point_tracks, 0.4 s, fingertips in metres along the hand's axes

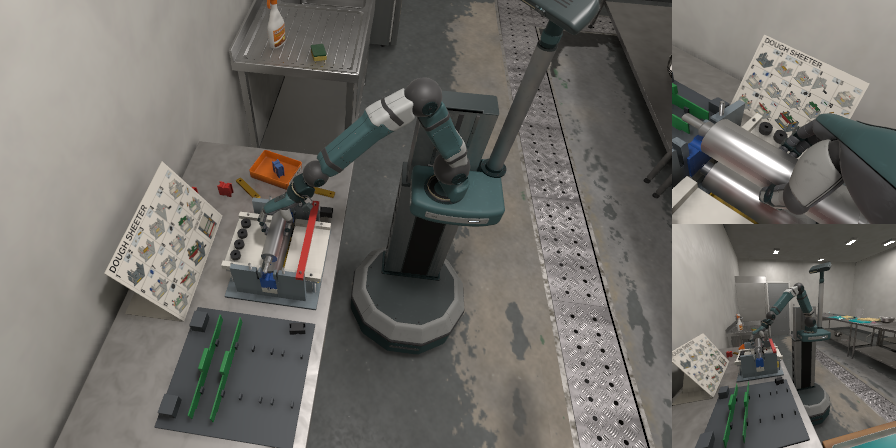R -186 22 1374, -7 83 56, -99 -12 5, 42, tips 16 18 124, 22 75 125, 5 75 125. Base. Camera 1305, 2 -59 -80
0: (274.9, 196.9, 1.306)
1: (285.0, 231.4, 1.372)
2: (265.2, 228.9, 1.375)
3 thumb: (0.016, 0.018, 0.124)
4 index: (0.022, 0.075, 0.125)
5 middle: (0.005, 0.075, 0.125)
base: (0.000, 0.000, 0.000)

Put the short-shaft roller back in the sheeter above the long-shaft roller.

0: (275.2, 198.7, 1.311)
1: (283.2, 232.6, 1.378)
2: (268.2, 230.8, 1.381)
3 thumb: (0.021, 0.062, 0.106)
4 index: (0.020, 0.045, 0.115)
5 middle: (0.005, 0.058, 0.120)
